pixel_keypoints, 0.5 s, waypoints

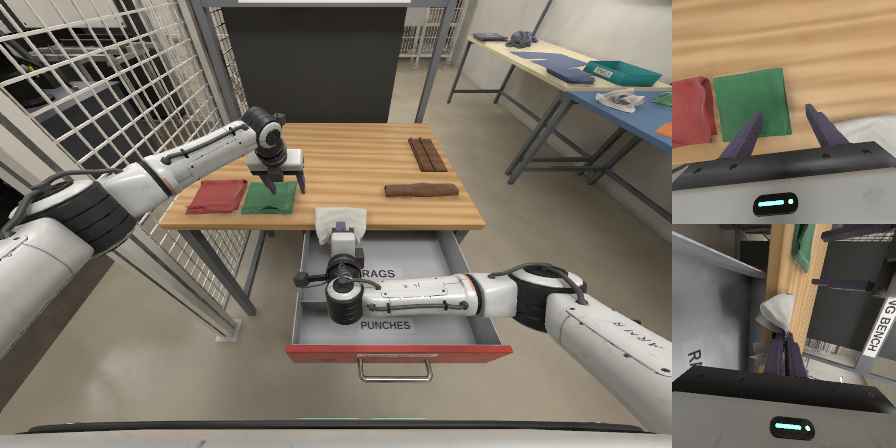R 13 11 608, -1 -46 89, 0 -89 -46, 5. L -146 -107 688, 0 32 95, 100 0 0, 80. Base. Head 0 49. Camera 1372, 0 -66 -75

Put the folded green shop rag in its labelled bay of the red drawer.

R507527386505513422505494427 L416413535447444531413444531 B500500500 E500500
